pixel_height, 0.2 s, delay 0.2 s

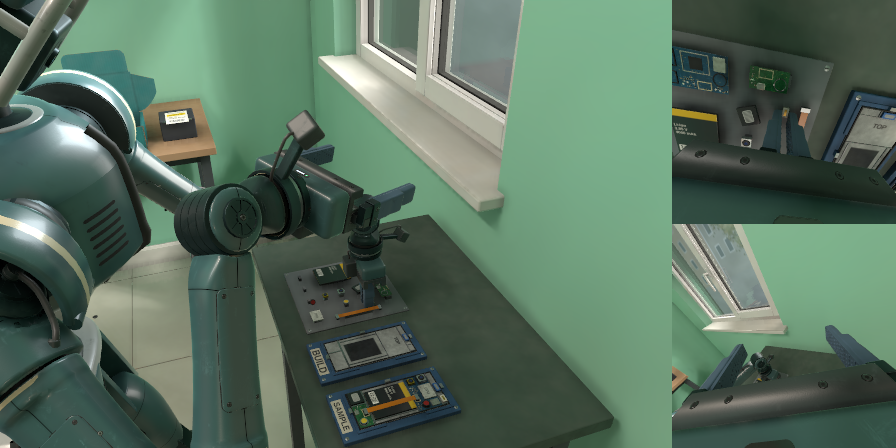R 23 287 575, 64 16 75, 74 12 -66, 110. L 45 743 901, 3 100 1, 26 0 -97, 9. Base. Camera 757, -1 53 85, 100 3 0

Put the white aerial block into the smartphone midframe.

L366295023500500500499
